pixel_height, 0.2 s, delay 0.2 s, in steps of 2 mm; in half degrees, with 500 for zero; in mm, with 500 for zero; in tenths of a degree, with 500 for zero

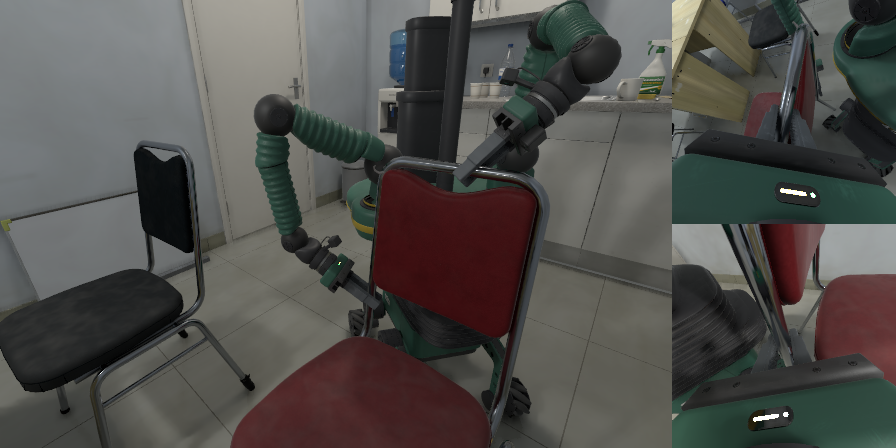R 84 515 699, 78 54 -30, -30 -9 -95, 22. L 235 166 598, -69 72 2, 57 53 63, 22. Base. Camera 1029, -1 39 92, 100 3 0

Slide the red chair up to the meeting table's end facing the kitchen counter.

R355309257498497501478 L442180432500497500478 B500500500
